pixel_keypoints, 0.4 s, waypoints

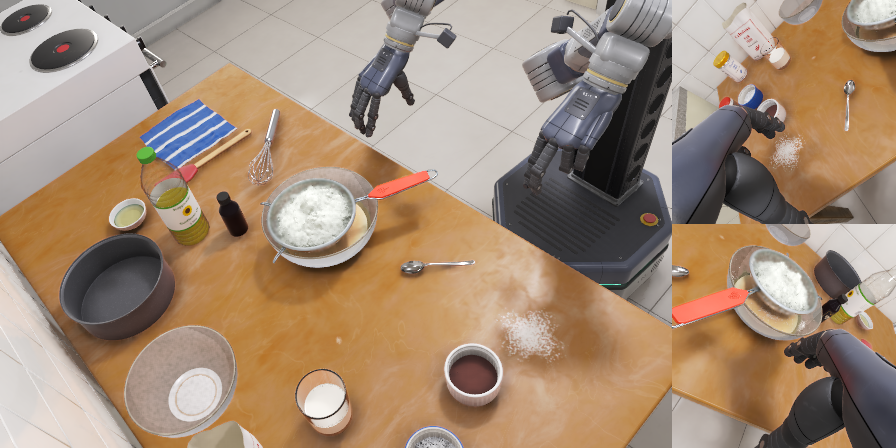R 107 -220 1174, 18 62 77, -77 57 -28, 96, tips 15 -12 123, 21 106 124, 4 106 125, -13 107 122, -28 104 102. L 348 -95 909, 18 62 77, 77 -57 28, 96, tips 15 12 123, 23 -106 124, 6 -106 125, -10 -40 68, -21 -38 64. Camera 928, -18 -62 -77

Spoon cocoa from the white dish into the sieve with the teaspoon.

R545264500573315500530359500 L721333510729392509691444511t500486501i500516501m500513500r500500499l500499496
